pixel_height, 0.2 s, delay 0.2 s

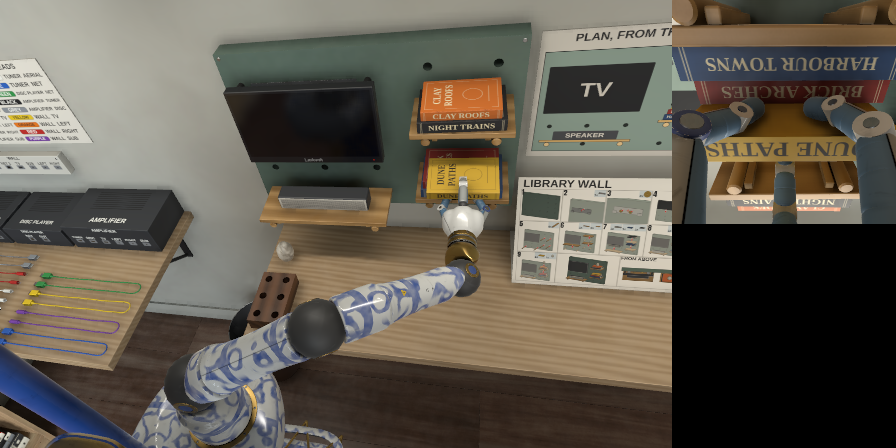R 150 809 809, 19 1 98, -85 -50 17, 33, tips 0 -27 147, 23 14 148, -16 11 143. Base. Camera 1186, -13 73 67, 98 18 0

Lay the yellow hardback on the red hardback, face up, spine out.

R462188377500500500506t500508497i506503498m490506497 B500500500
